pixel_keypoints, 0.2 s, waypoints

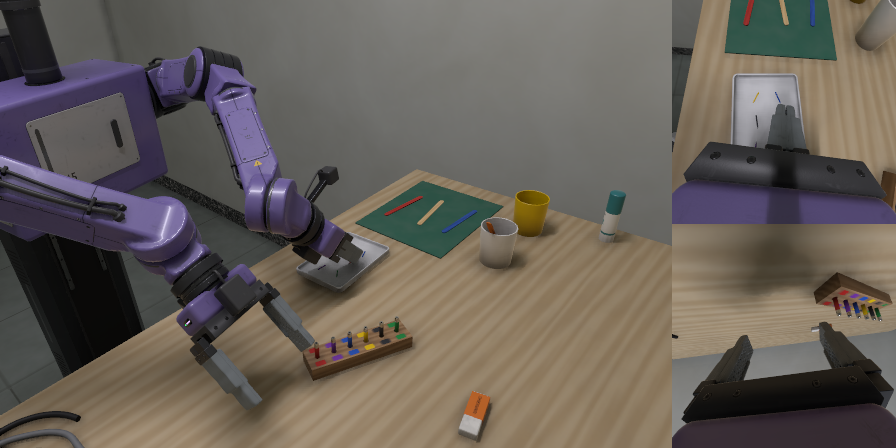R -71 171 602, 66 75 -1, 53 -46 71, 94. L 28 51 871, 57 37 73, 62 38 -68, 1. Camera 521, -5 -86 -51

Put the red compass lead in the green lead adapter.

R375597500 L472485485518529488512524484
